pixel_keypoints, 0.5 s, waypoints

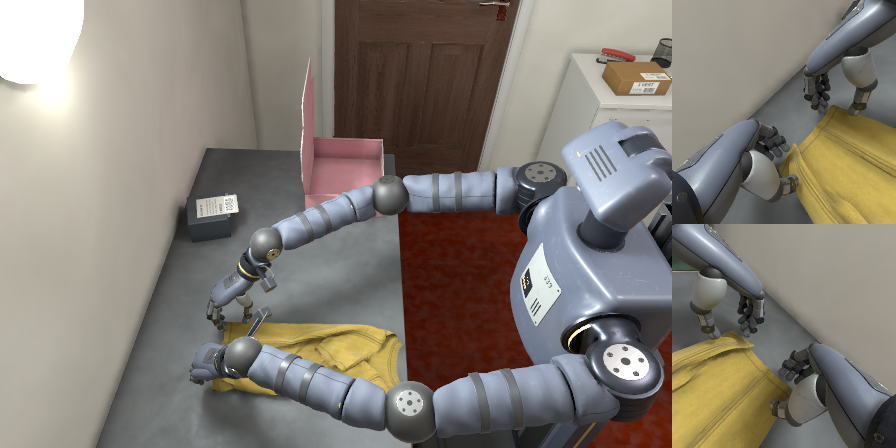R -240 232 1223, 4 81 59, -95 21 -22, 36, tips 15 22 124, 21 72 125, 4 72 125, -13 73 122, -28 74 109. L -246 319 1133, 5 60 79, 92 27 -27, 35, tips 15 -22 124, 21 -72 125, 4 -72 125, -13 -72 122, -28 -74 109. Base. Camera 1879, 1 -71 -70

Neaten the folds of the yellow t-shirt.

R391585503412636504385646503t500499500i500500500m500499500r500499500 L378677501399723496382708498t501496500i500502500m500500500r500501500l500500500 B500500500
